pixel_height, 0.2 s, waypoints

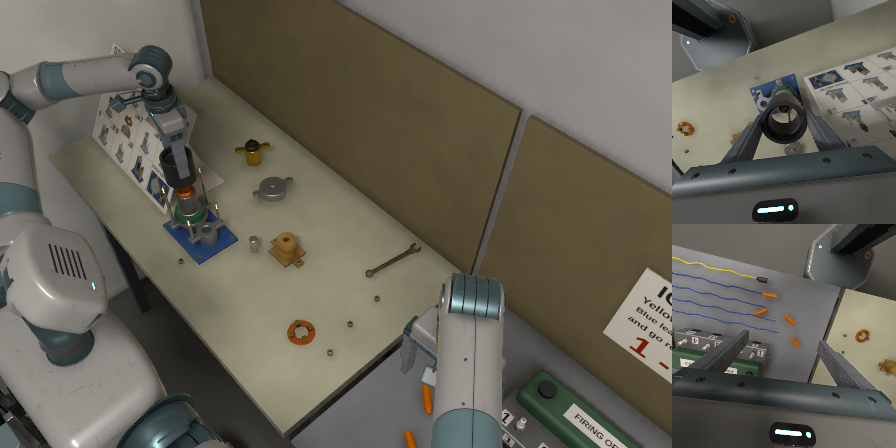R 173 885 406, 0 100 0, -72 0 69, 128. L -367 963 1015, 0 100 0, -53 0 85, 75. Base. Camera 1202, 0 76 65, 100 -1 0

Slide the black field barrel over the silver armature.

R441392317500500500500 L178168215500500500490 B500500500
